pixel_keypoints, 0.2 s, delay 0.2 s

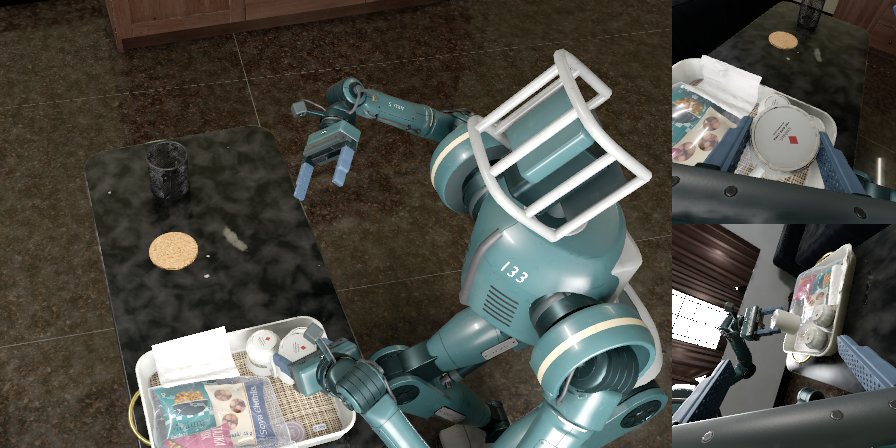R -32 -72 1736, -25 87 -42, -62 19 76, 110. L -66 220 1597, -50 -15 85, 83 -36 42, 65. Camera 1483, 5 -67 -74

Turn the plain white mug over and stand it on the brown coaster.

R483379496484431487453474491 L485706506469641497430661498
